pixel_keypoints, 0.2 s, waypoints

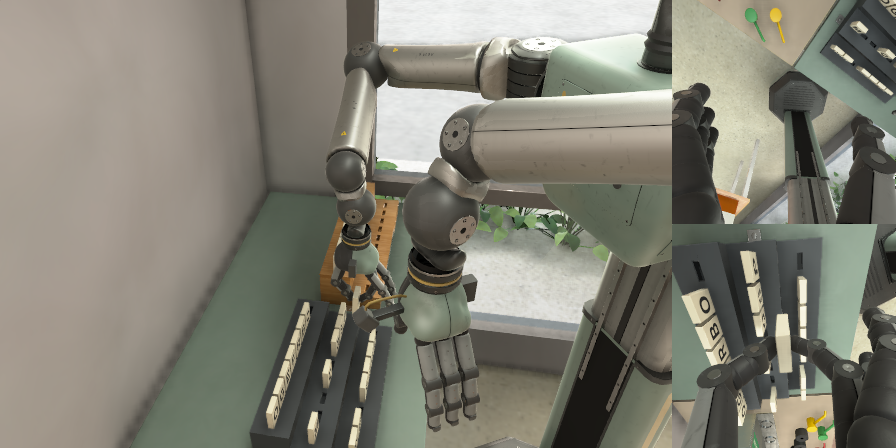R 45 155 1181, 3 81 59, 98 9 -17, 6, tips 0 -13 144, 23 78 145, 0 11 146, -23 82 144. L 113 178 686, 3 81 58, -31 -54 78, 126, tips 0 76 145, 23 -74 147, 0 -74 147, -23 -74 147. Base. Camera 1796, -2 -81 -58

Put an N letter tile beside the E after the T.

R518513535515575533522576534t500513494i500501500m500480490r500500499 L594604500564649500614778500 B500500500
